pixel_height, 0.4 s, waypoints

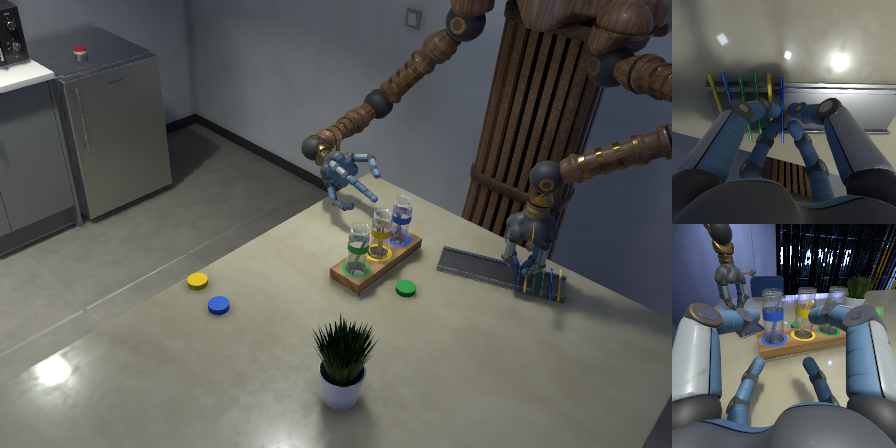R 136 994 1566, 53 0 -85, -60 70 -38, 97, tips 0 -58 179, 59 0 179, 0 58 179, -59 -1 179. L 567 1065 1330, 0 100 0, -89 0 -45, 21, tips 0 20 179, 20 0 179, 0 -20 179, -20 0 179. Base. Camera 1123, 3 58 81, 100 -6 0

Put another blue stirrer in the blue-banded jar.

R362188129500500500501t500499499i500501499m500501500r500500500 L519265055500500500501t500500501i500500500m500500500r500500501 B500500500
